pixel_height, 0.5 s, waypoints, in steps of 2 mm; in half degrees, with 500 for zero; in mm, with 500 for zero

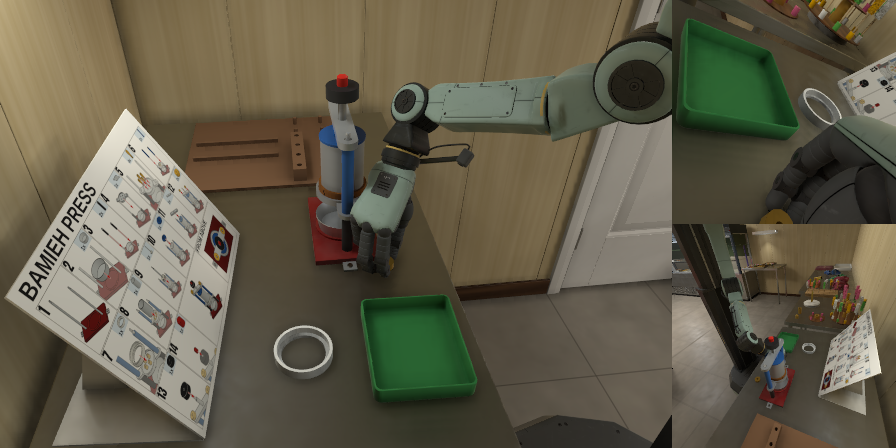R 81 609 695, 0 100 0, -55 0 -83, 24, tips 20 33 149, 31 77 150, 8 75 150, -13 52 68. Camera 1408, 0 61 79, 100 1 0

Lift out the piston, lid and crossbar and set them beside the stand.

R389243417500501500532t500483500i500518500m500520500r500498510
